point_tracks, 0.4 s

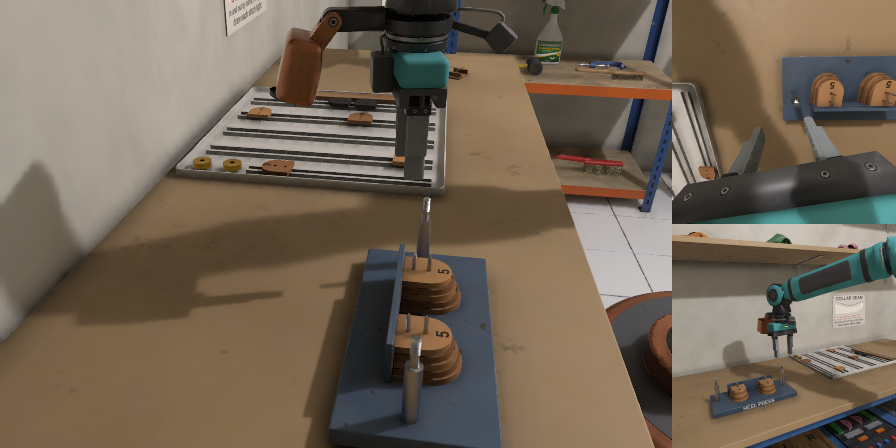R 81 -75 691, 0 88 48, 6 48 -88, 55. Camera 1213, 1 -87 -48
0: (415.0, 46.1, 0.633)
1: (402.9, 143.1, 0.724)
2: (413.8, 169.3, 0.658)

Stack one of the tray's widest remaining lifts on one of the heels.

0: (393.6, 18.3, 0.758)
1: (375.0, 104.6, 0.845)
2: (404.4, 121.8, 0.787)
